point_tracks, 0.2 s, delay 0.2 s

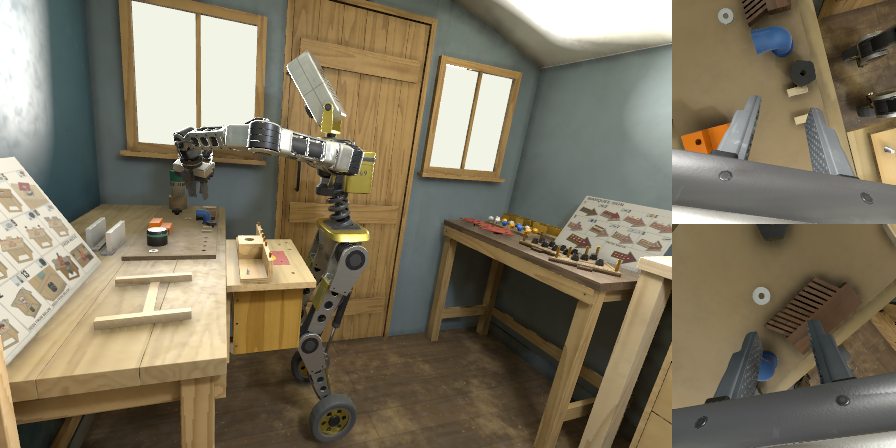R -543 -125 1281, -26 89 37, 22 -32 92, 42. L -479 -105 1129, -12 74 66, 97 23 -9, 42. Base. Camera 1251, 10 -96 -25
0: (200.8, 162.2, 1.236)
1: (192.5, 193.3, 1.253)
2: (202.2, 189.6, 1.310)
10: (191.3, 163.1, 1.050)
11: (205.6, 194.9, 1.126)
12: (189.1, 191.0, 1.131)
base: (0.000, 0.000, 0.000)

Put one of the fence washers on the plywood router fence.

0: (187.1, 171.6, 1.254)
1: (184.0, 203.6, 1.254)
2: (190.2, 200.5, 1.314)
